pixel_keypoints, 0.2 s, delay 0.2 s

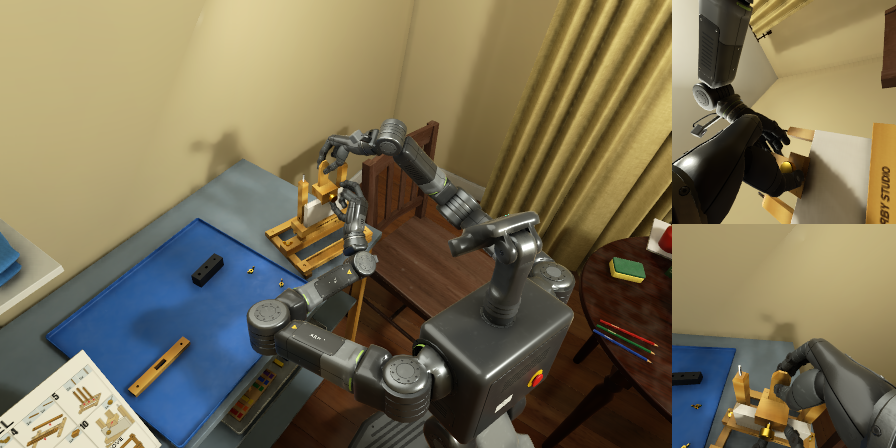R -31 -156 1320, -53 69 49, -54 -72 43, 4, tips 15 37 124, 24 55 126, 7 56 125, -11 42 56, -22 42 51. L 8 -83 1347, -63 -59 51, -60 79 17, 43, tips 23 -17 124, 24 -75 125, 7 -76 125, -10 -40 66, -21 -39 59. Base. Camera 1137, 7 -69 -72

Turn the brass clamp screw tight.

R511366503489419504487413501t500529487i495479489m498486492r500500500l500500500 L531483489495461490510431488t491501500i500500500m500500500r500500500l500500500 B500500500
